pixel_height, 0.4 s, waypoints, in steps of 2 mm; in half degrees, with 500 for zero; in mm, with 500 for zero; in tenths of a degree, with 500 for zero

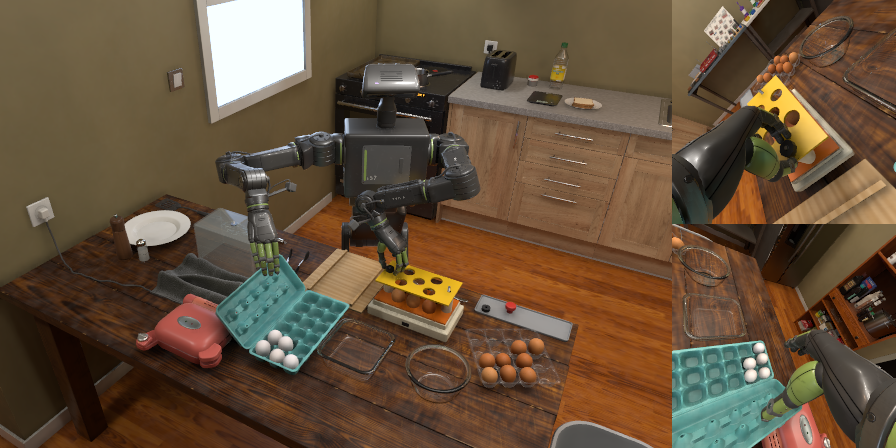R -178 854 1223, 1 100 0, 29 0 -96, 96, tips 15 -12 123, 21 106 124, 4 106 125, -13 107 122, -28 104 102. L 178 990 1369, 2 100 0, -79 1 61, 31, tips 15 -24 124, 24 -70 126, 7 -69 125, -10 -40 66, -21 -39 59. Base. Camera 1910, 0 52 86, 100 -1 0

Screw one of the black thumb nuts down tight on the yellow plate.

R269258528 L389266461501504500489t500495500i500506500m500505500r500500498l500500500 B500500500
